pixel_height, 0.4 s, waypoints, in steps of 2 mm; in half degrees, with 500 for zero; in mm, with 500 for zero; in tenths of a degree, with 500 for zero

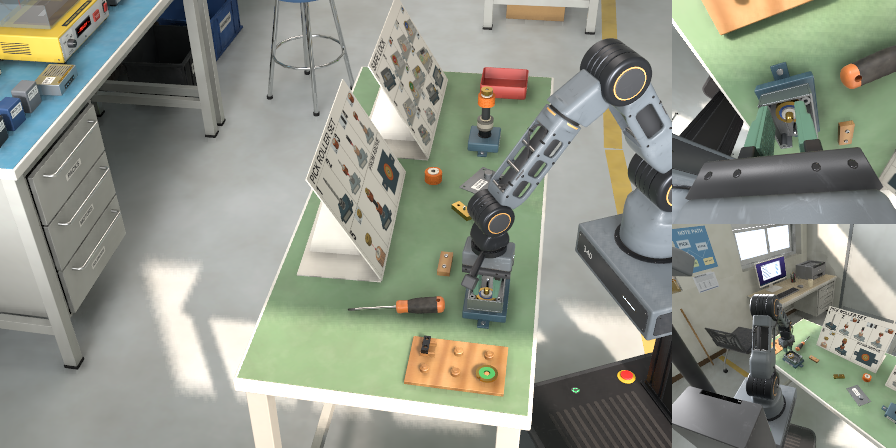R 239 1239 1363, 1 100 1, -95 1 31, 27. Base. Camera 2142, -3 61 79, 100 5 0

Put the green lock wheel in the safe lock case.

R485318451501538501515 B500500500
